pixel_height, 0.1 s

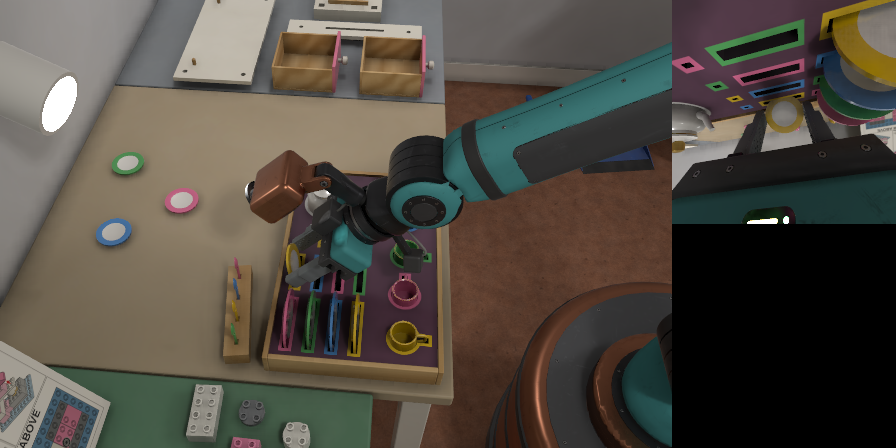R -51 675 502, -67 74 7, -9 0 -100, 51. Camera 731, 0 77 64, 100 0 0

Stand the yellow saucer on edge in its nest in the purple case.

R304261053499500495494
